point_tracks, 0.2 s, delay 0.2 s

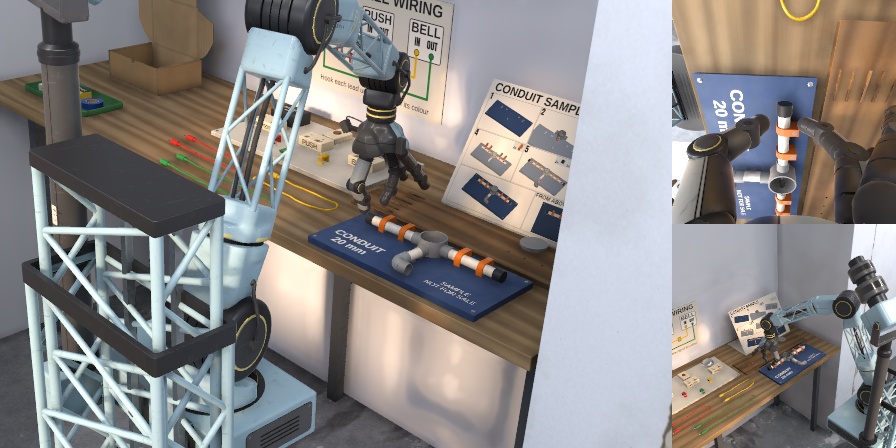R 81 -51 2031, -5 90 43, 70 -28 66, 36, tips 0 -31 175, 30 122 159, 0 29 178, -30 122 159. Base. Camera 896, 5 -90 -43
0: (378.1, 144.2, 1.979)
1: (365.1, 201.8, 2.013)
2: (383.2, 194.7, 2.049)
3: (0.000, -0.031, 0.175)
4: (0.030, 0.122, 0.159)
5: (0.000, 0.029, 0.178)
6: (-0.030, 0.122, 0.159)
base: (0.000, 0.000, 0.000)

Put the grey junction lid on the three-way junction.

0: (389.2, 144.8, 1.968)
1: (377.4, 204.3, 2.000)
2: (397.3, 191.7, 2.050)
3: (0.000, -0.040, 0.176)
4: (0.030, 0.124, 0.157)
5: (0.000, 0.038, 0.178)
6: (-0.030, 0.124, 0.158)
